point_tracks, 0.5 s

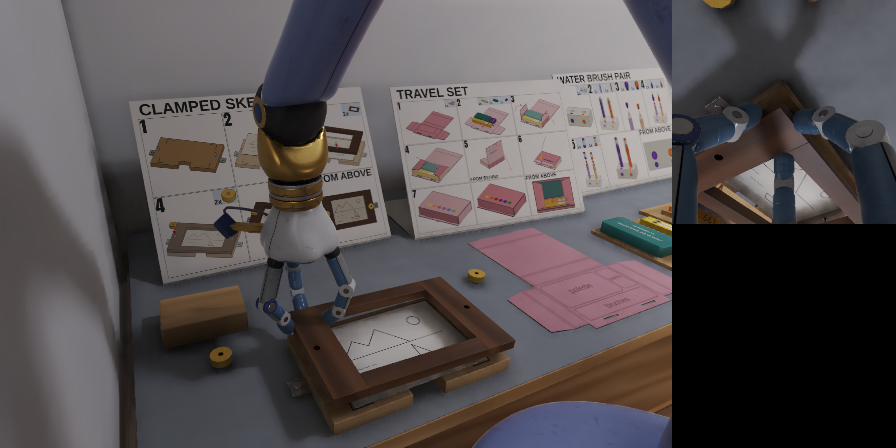R -40 111 551, 3 91 41, 65 -33 69, 33, tips 0 -28 146, 14 9 145, -25 15 146. Base. Camera 396, 1 -90 -43
0: (297.3, 224.5, 0.502)
1: (287.9, 321.6, 0.533)
2: (317.5, 302.0, 0.569)
3: (0.000, -0.028, 0.146)
4: (0.014, 0.009, 0.145)
5: (-0.025, 0.015, 0.146)
base: (0.000, 0.000, 0.000)

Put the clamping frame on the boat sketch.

0: (295.6, 226.0, 0.502)
1: (292.5, 320.1, 0.538)
2: (313.9, 305.5, 0.564)
3: (-0.001, -0.005, 0.135)
4: (-0.004, -0.001, 0.135)
5: (0.004, -0.006, 0.127)
